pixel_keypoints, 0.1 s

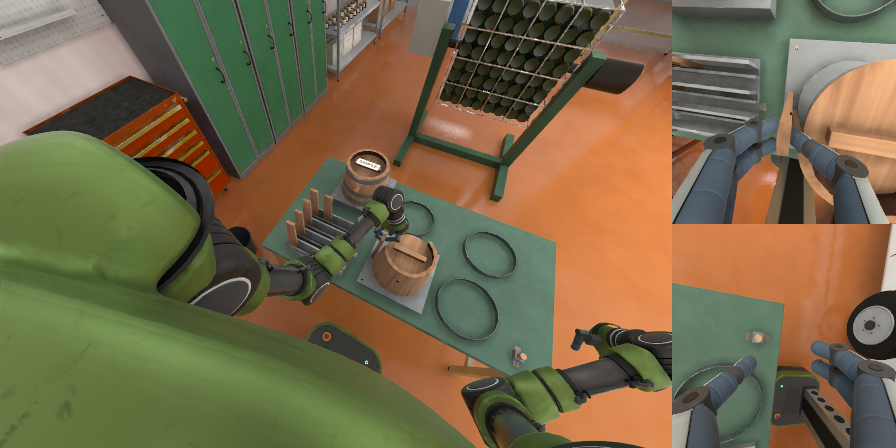R 695 384 630, 11 76 64, -26 64 -72, 59, tips 0 -39 145, 12 37 146, -12 37 146. L 192 53 893, -14 44 89, 87 48 -9, 8, tips 0 13 145, 12 -12 146, -12 -12 146. Base. Camera 1003, 0 -51 -86

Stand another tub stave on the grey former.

R773675500736679504753729495t500500500i500500500m500500500 L559500500549521500546518499t500489496i500509497m500509496 B500500500
